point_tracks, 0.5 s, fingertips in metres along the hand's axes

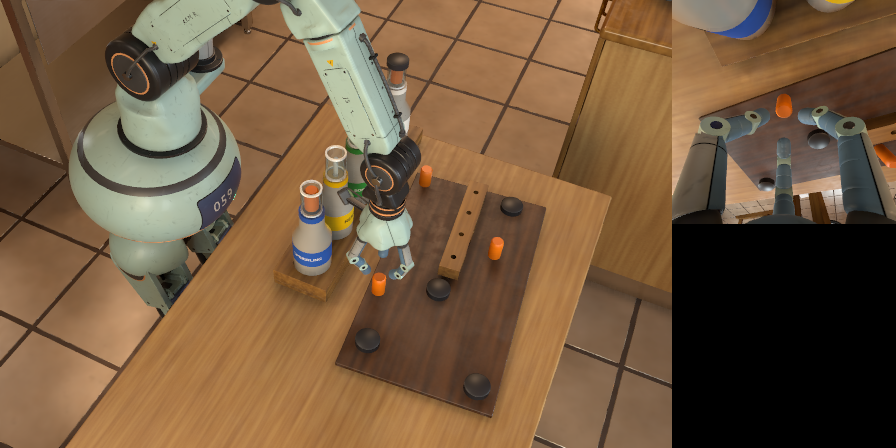R 81 71 1323, -1 65 76, 94 -24 22, 39, tips 0 -27 147, 24 13 146, -24 14 147. Base. Camera 1145, 1 -65 -76
0: (384.4, 218.7, 1.232)
1: (364.9, 266.8, 1.317)
2: (395.3, 258.5, 1.330)
3 thumb: (0.000, -0.027, 0.147)
4 index: (0.024, 0.013, 0.146)
5 middle: (-0.024, 0.014, 0.147)
base: (0.000, 0.000, 0.000)

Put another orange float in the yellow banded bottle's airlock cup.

0: (383.1, 226.3, 1.248)
1: (364.0, 273.4, 1.332)
2: (394.1, 265.0, 1.345)
3 thumb: (0.000, -0.028, 0.147)
4 index: (0.024, 0.014, 0.147)
